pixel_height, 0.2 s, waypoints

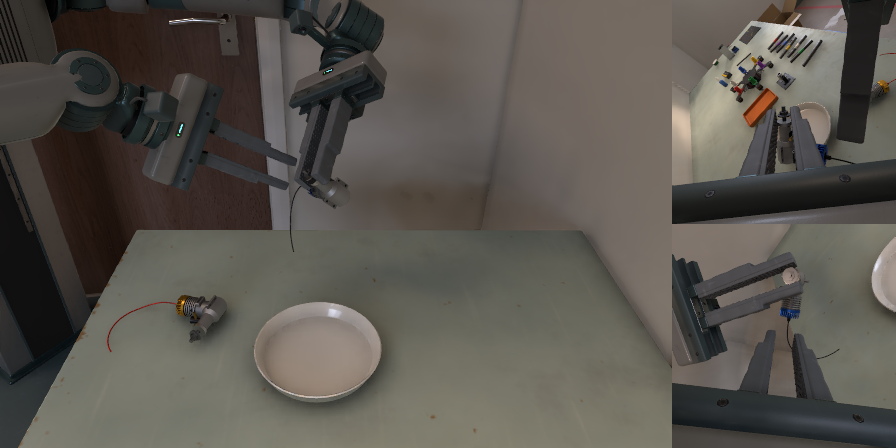R -74 346 636, 78 55 31, -35 78 -51, 22. L -29 321 580, -21 45 -87, -77 48 43, 17. Camera 516, 0 56 83, 100 0 0

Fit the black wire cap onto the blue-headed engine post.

R251147204500500500500 L310185189507504490483
